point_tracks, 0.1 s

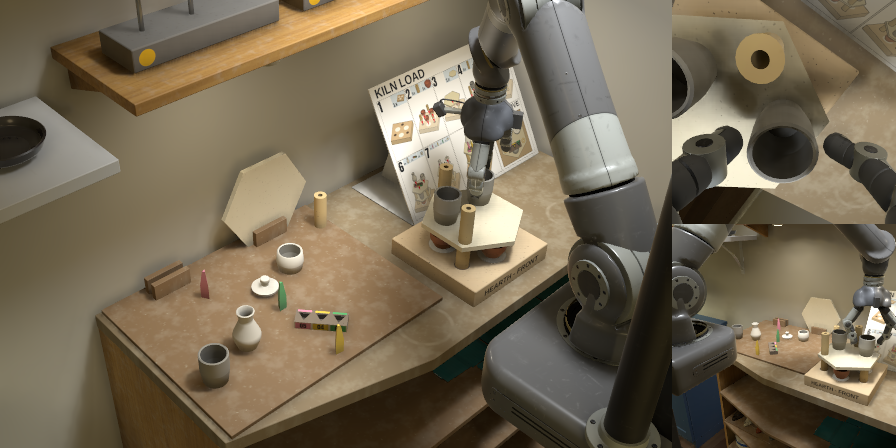R 284 -95 1788, 0 79 61, 30 -58 76, 62, tips 0 -44 175, 30 119 162, 0 41 178, -30 115 165. Base. Camera 1163, 1 -80 -60
0: (485.7, 121.8, 1.715)
1: (475.9, 186.1, 1.757)
2: (483.7, 163.4, 1.819)
3: (0.000, -0.044, 0.175)
4: (0.030, 0.119, 0.162)
5: (0.000, 0.041, 0.178)
6: (-0.030, 0.115, 0.165)
base: (0.000, 0.000, 0.000)

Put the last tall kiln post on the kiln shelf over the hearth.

0: (486.5, 113.3, 1.703)
1: (476.4, 178.2, 1.745)
2: (484.1, 155.8, 1.807)
3: (0.000, -0.043, 0.176)
4: (0.030, 0.123, 0.158)
5: (0.000, 0.040, 0.178)
6: (-0.030, 0.124, 0.157)
